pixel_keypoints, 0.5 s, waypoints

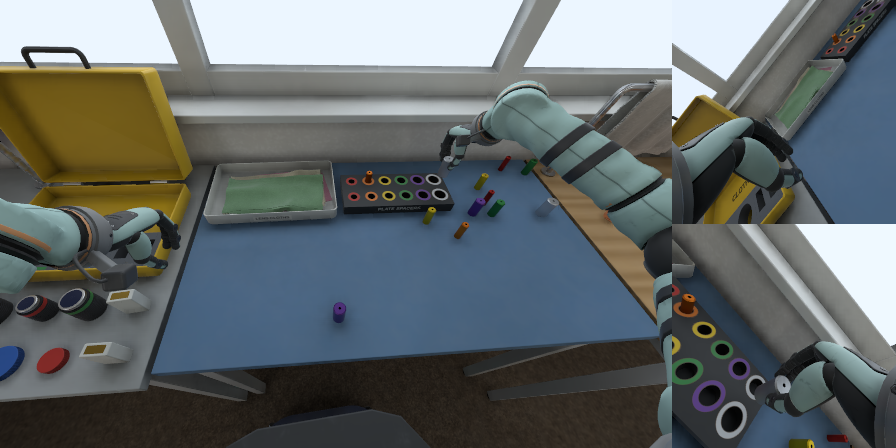R 271 -152 613, -4 62 78, -13 -78 61, 20, tips 12 22 104, 17 54 105, 3 55 105. L -260 44 387, -3 61 79, -4 79 -61, 20, tips 13 -23 105, 18 -55 105, 3 -56 105. Base. Head -8 38. Camera 491, 4 -61 -79

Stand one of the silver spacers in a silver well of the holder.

R621348568603417567600408551t502511497i500491497m500497499 L278462499324561495336523502t500500500m500500500 B500500500 E499500
